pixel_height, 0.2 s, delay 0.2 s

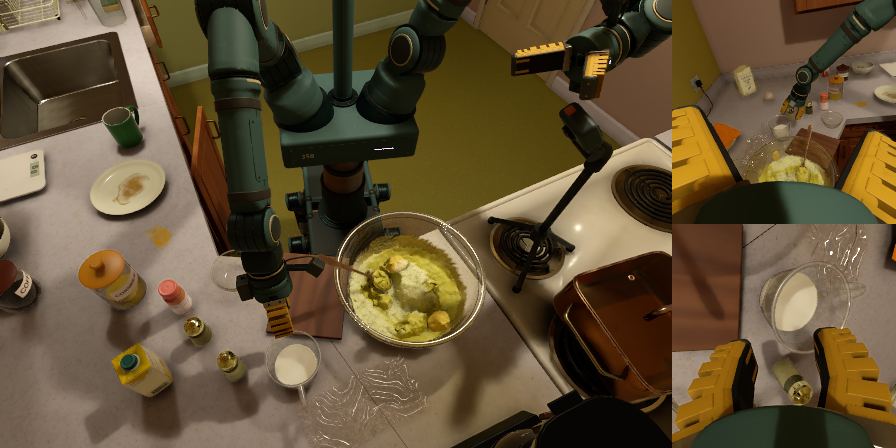R -107 692 264, 15 91 -39, 20 -42 -89, 46. L 300 348 492, -88 12 -47, -42 30 86, 87. Camera 836, -1 83 56, 100 1 0

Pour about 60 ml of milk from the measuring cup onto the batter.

R282320131501496506498 L544076488500500500501
